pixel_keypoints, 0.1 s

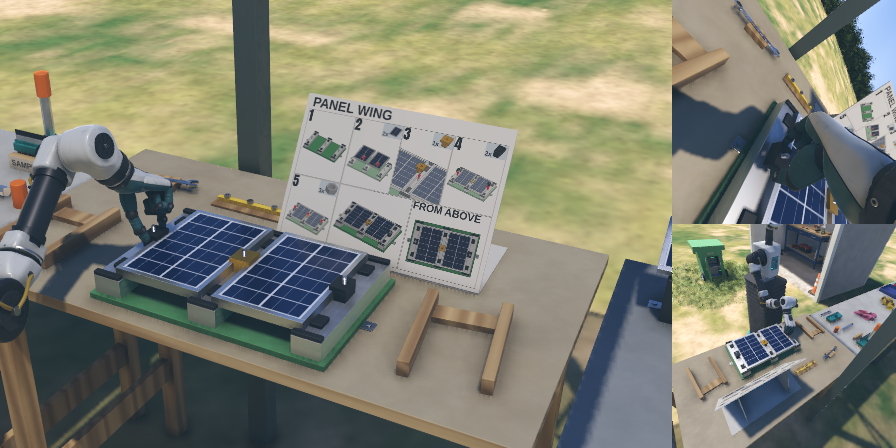R -336 11 1543, 21 91 35, 43 -41 81, 22, tips 14 21 125, 14 71 125, 6 45 62, -10 43 56, -22 42 51. Base. Camera 811, 2 -88 -47

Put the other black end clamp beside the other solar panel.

R299419501314514505323505497t501515497i503485497m500499501r500499500l501500500
